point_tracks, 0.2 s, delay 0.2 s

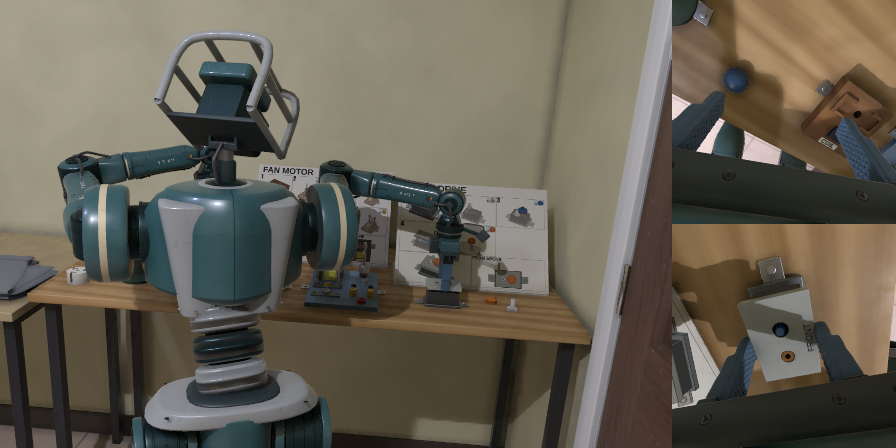R 274 147 1470, -5 96 26, -7 25 -96, 57. L -326 22 1490, -5 96 26, 96 -3 29, 110. Base. Camera 1390, 5 -96 -26
0: (447.6, 235.3, 1.439)
1: (441.1, 275.3, 1.508)
2: (444.5, 286.0, 1.433)
10: (208.5, 185.8, 1.459)
11: (234.2, 230.6, 1.509)
12: (182.8, 232.2, 1.471)
base: (0.000, 0.000, 0.000)

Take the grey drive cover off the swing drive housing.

0: (448.4, 227.7, 1.434)
1: (442.0, 268.8, 1.497)
2: (445.0, 277.8, 1.432)
